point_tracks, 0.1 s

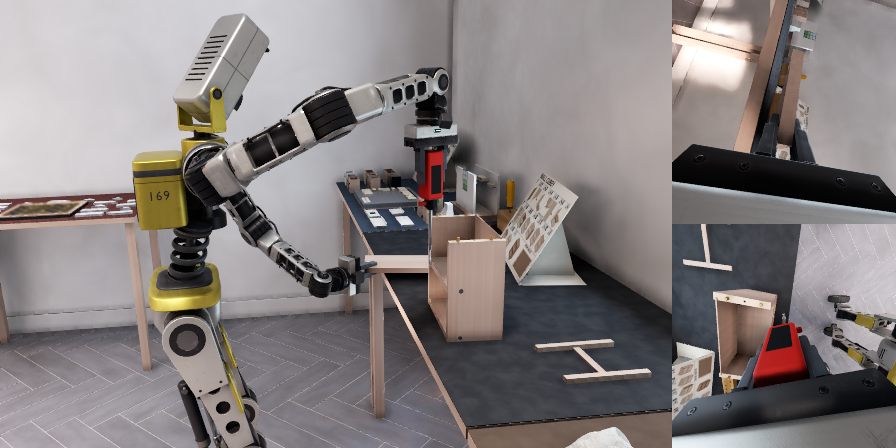R 212 -104 1334, 4 97 26, -90 14 -40, 42. L 112 135 1824, 75 -18 64, -2 -97 -24, 16. Base. Camera 1432, -3 -97 -25
0: (430.0, 122.7, 1.303)
1: (441.2, 175.2, 1.346)
2: (418.1, 178.3, 1.321)
10: (342.6, 276.2, 1.747)
11: (371.4, 261.4, 1.820)
12: (371.5, 272.5, 1.829)
base: (0.000, 0.000, 0.000)

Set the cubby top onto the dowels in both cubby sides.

0: (429.7, 122.1, 1.303)
1: (439.2, 174.9, 1.344)
2: (419.8, 177.5, 1.323)
10: (336.3, 273.0, 1.768)
11: (368.8, 261.6, 1.828)
12: (369.0, 267.9, 1.833)
